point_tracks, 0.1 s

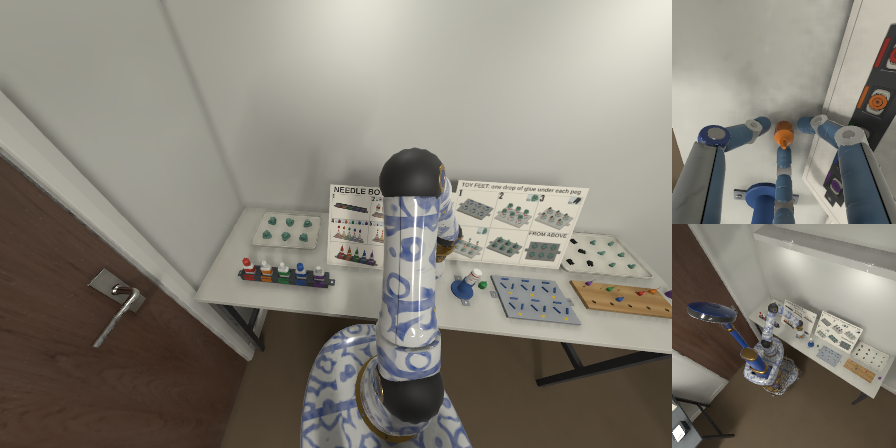R 296 197 784, -1 69 72, 48 -63 61, 35, tips 0 -26 147, 22 13 147, -22 13 147. Base. Camera 1507, 0 -69 -73
0: (430.3, 259.6, 0.697)
1: (417.5, 285.4, 0.768)
2: (421.4, 273.1, 0.801)
3: (0.000, -0.026, 0.147)
4: (0.022, 0.013, 0.147)
5: (-0.022, 0.013, 0.147)
base: (0.000, 0.000, 0.000)

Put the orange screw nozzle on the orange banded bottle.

0: (430.3, 259.5, 0.697)
1: (417.9, 284.2, 0.771)
2: (421.1, 274.2, 0.798)
3: (0.000, -0.021, 0.147)
4: (0.017, 0.010, 0.147)
5: (-0.018, 0.010, 0.147)
